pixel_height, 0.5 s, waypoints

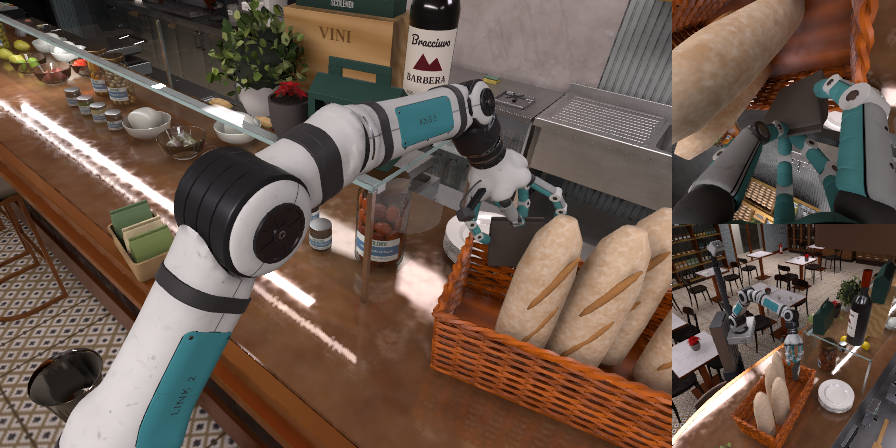R 333 465 652, 55 83 4, 13 -13 98, 5, tips 0 -4 146, 62 -20 147, 6 13 146, -6 11 146, -62 -20 147. Camera 747, 1 60 80, 100 -2 0

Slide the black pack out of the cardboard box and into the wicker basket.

R514227254501505504495t500514490i501500500m497490495r505489494l499500500
